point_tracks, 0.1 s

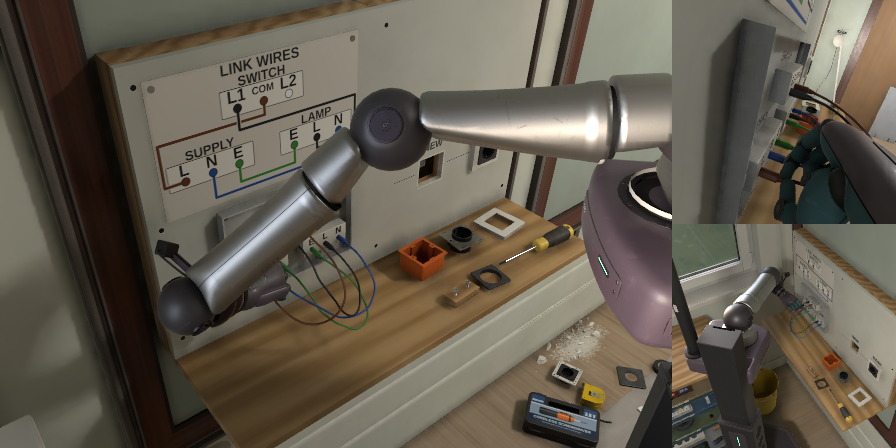R -126 107 1038, -2 38 92, 75 -61 27, 0, tips 14 40 104, 19 52 107, 6 45 63, -10 42 56, -22 41 51. Base. Camera 802, 0 -82 -57
0: (253.2, 263.9, 0.927)
1: (255.7, 290.4, 1.036)
2: (265.0, 282.8, 1.041)
3: (0.014, 0.040, 0.104)
4: (0.019, 0.052, 0.107)
5: (0.006, 0.045, 0.063)
6: (-0.010, 0.042, 0.056)
7: (-0.022, 0.041, 0.051)
base: (0.000, 0.000, 0.000)

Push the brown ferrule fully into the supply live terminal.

0: (254.0, 264.8, 0.926)
1: (256.4, 291.3, 1.034)
2: (265.7, 283.7, 1.039)
3: (0.020, 0.056, 0.095)
4: (0.023, 0.035, 0.095)
6: (-0.010, 0.043, 0.055)
7: (-0.021, 0.041, 0.051)
base: (0.000, 0.000, -0.001)
